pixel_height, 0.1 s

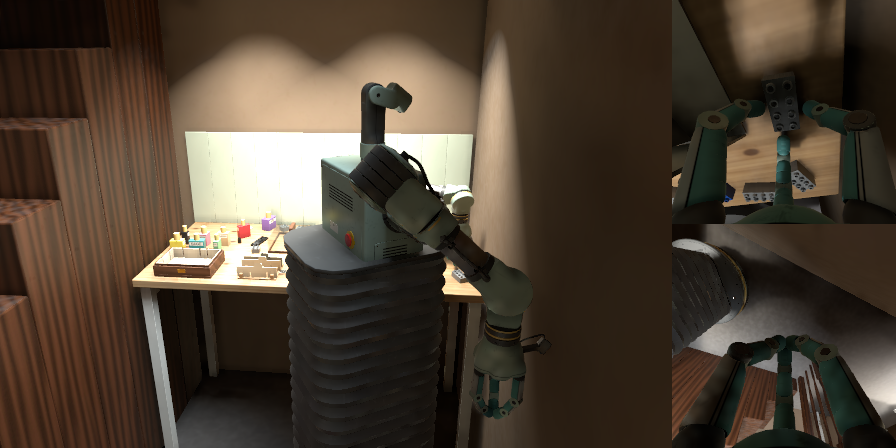R 281 641 770, 0 100 0, -23 0 -97, 0, tips 0 -6 146, 5 6 147, -8 5 147. L 444 789 1771, 1 100 0, 98 -1 18, 50, tips 0 33 146, 28 -17 147, -28 -17 147. Base. Camera 810, 0 34 94, 100 1 0

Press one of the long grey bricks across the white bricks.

Rt500504499i495497498m504498498 L456258020500500500501i501499500m500500500 B500500500
